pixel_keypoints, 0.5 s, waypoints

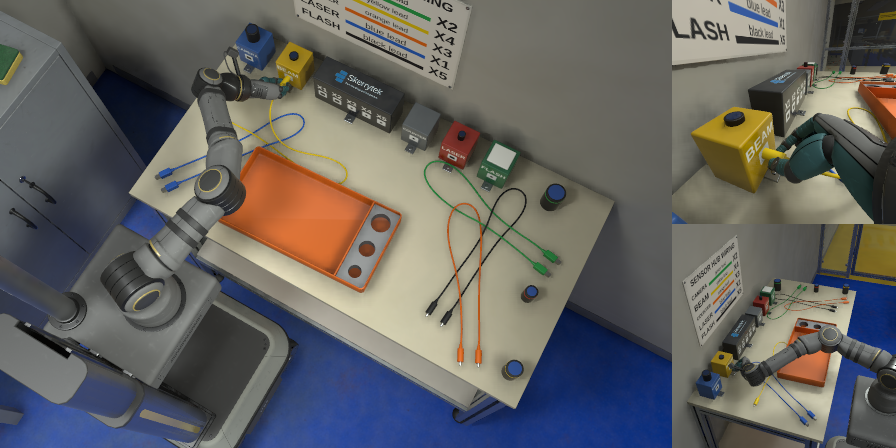R -135 -358 1810, 39 -36 85, 87 46 -20, 2, tips 14 30 104, 14 51 105, 6 38 52. Base. Camera 1619, -3 -34 -94

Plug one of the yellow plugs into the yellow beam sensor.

R424304500441284500452294499t499490500i499508500m500500502 B500500500
